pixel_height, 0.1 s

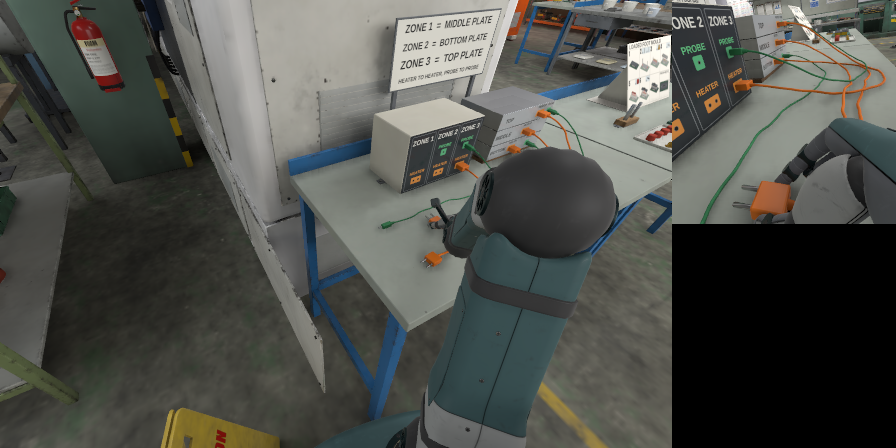R 288 561 631, -33 66 67, 90 2 43, 16, tips 15 25 125, 16 68 126, 6 45 65. Base. Head -15 42. Camera 575, 0 67 74, 100 0 0

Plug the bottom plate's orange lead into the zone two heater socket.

R438222012514506506485t501507499i501493498m500500501 B500500500 E501499
